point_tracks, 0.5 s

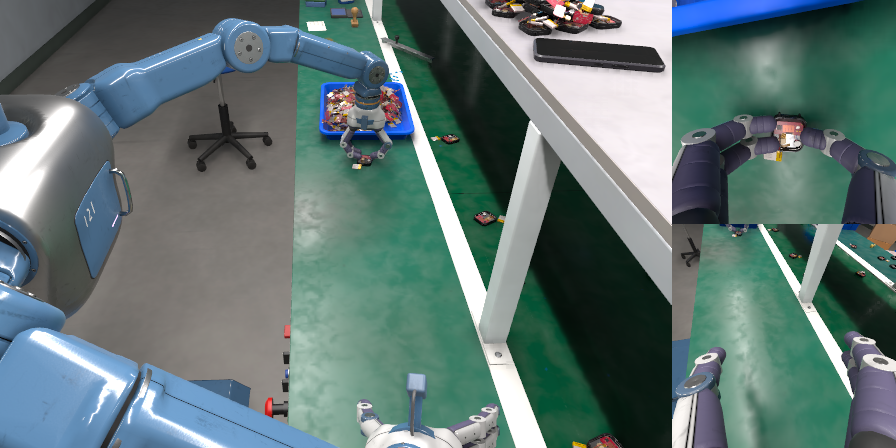R 105 224 608, 28 0 96, 96 1 -28, 126, tips 0 -75 146, 12 74 147, -12 74 147. L 72 -172 1346, -2 79 61, 98 13 -13, 21, tips 0 25 130, 12 -15 132, -12 -12 131. Camera 1448, 0 -79 -61
0: (410.8, 460.1, 0.493)
1: (364.2, 408.1, 0.628)
2: (490.4, 422.2, 0.587)
3: (0.000, -0.075, 0.146)
4: (0.012, 0.074, 0.147)
5: (-0.012, 0.074, 0.147)
10: (365.5, 114.1, 1.273)
11: (370.6, 157.6, 1.343)
12: (354.9, 155.8, 1.349)
13: (0.000, 0.025, 0.130)
14: (0.012, -0.015, 0.132)
15: (-0.012, -0.012, 0.131)

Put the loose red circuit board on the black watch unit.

0: (411.0, 460.0, 0.493)
1: (364.4, 408.0, 0.629)
2: (490.6, 422.0, 0.588)
10: (365.6, 114.4, 1.273)
11: (375.4, 158.4, 1.342)
12: (350.3, 155.4, 1.351)
13: (0.000, 0.038, 0.132)
14: (0.012, -0.030, 0.131)
15: (-0.012, -0.029, 0.131)
